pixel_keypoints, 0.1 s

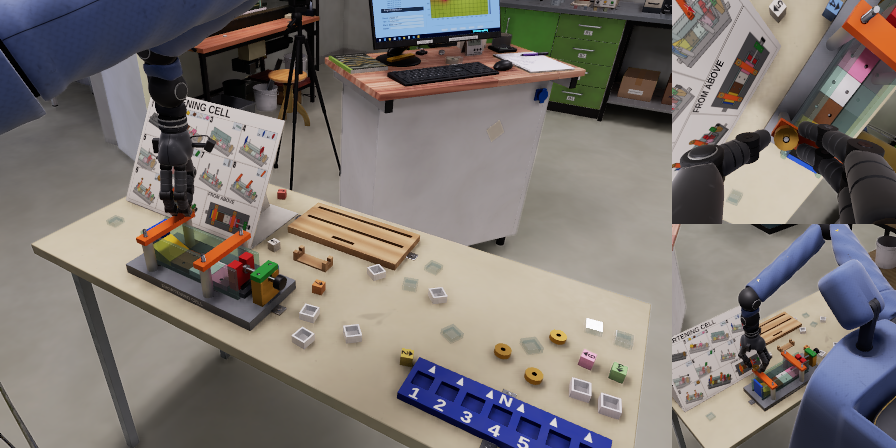R -351 -50 1178, -3 86 50, -3 50 -86, 33, tips 0 -28 177, 15 27 178, -15 27 178. Base. Camera 727, 2 -85 -53

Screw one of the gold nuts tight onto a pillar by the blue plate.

R341394500346459496349473503t500500500i500500500m500499500 B500500500
